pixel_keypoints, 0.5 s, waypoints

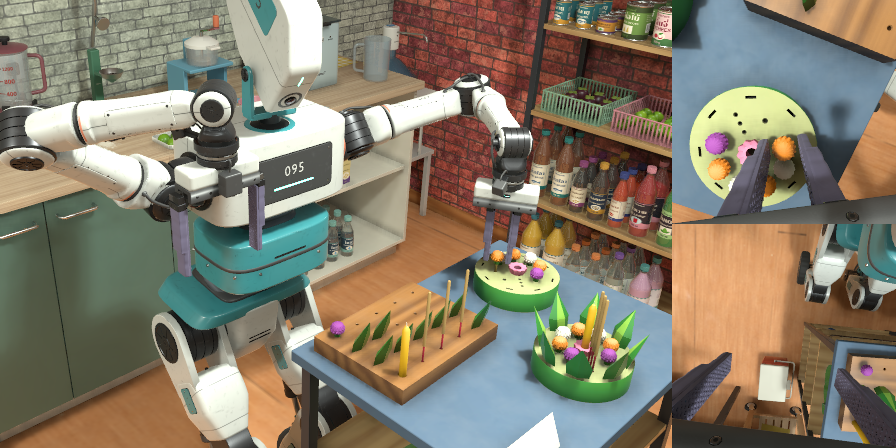R -188 49 1297, -3 89 46, 75 -28 60, 128. L 347 67 1692, -3 89 46, -96 -15 23, 35. Base. Camera 1752, 3 -89 -46

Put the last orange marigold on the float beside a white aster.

R382445500 L678455490658528490683534490 B500500500
